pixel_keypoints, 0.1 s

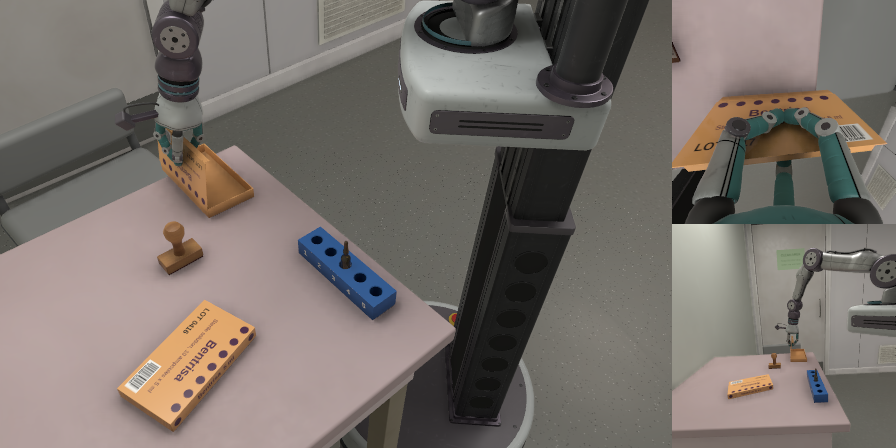R -260 -110 967, -18 70 69, -14 -71 69, 0, tips 0 -6 121, 5 3 121, -6 4 122. Camera 1563, 0 -71 -70

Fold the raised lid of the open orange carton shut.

R346312503346410501346397504t500502499i494497497m508495495
